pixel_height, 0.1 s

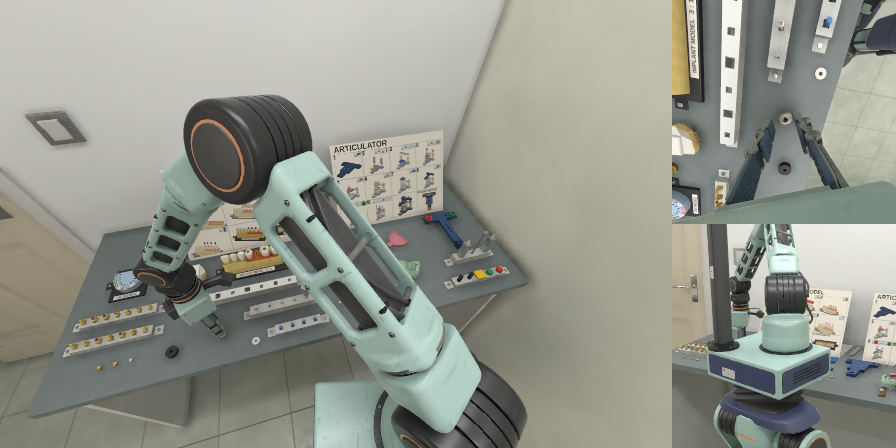R -314 682 268, 0 100 0, 65 0 -76, 35. Base. Camera 741, 0 74 67, 100 0 0

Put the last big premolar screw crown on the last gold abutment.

R214325055500500500500 B500500500
